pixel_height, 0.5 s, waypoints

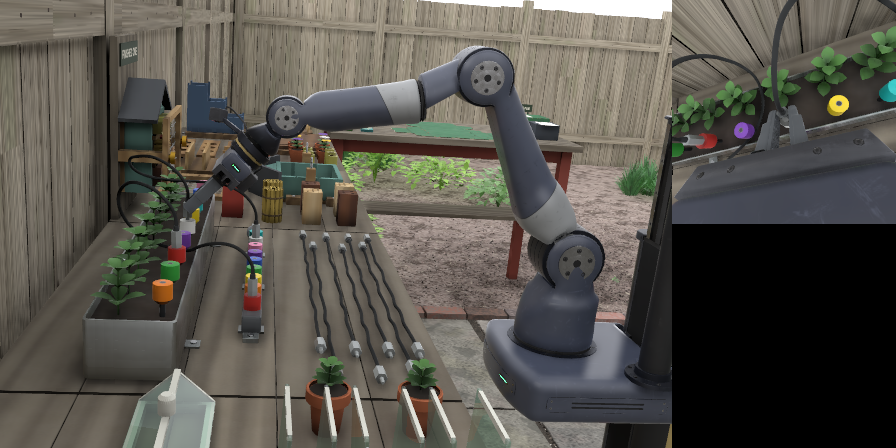R -227 320 1257, -69 72 -8, -9 2 100, 15. Base. Camera 472, 2 26 97, 100 -7 0

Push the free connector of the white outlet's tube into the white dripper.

R191220120502500493485 B500500500
